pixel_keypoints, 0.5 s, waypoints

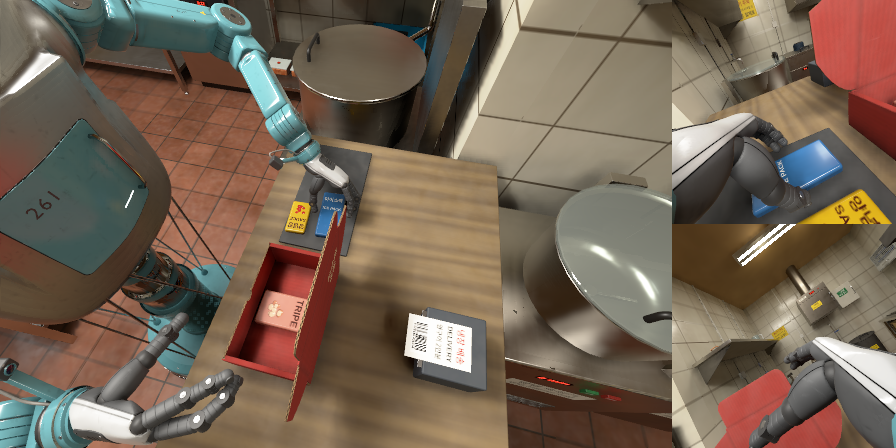R -159 147 352, 66 -60 45, 72 36 -59, 96, tips 15 -12 123, 21 106 124, 4 106 125. L -10 -35 738, -2 81 58, -99 -11 12, 70, tips 15 -4 125, 21 -90 125, 4 -90 125. Camera 649, -1 -52 -85

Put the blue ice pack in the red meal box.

R261828499344645499389734499 L496414512476478512514483511t500499500i500502500m500502500
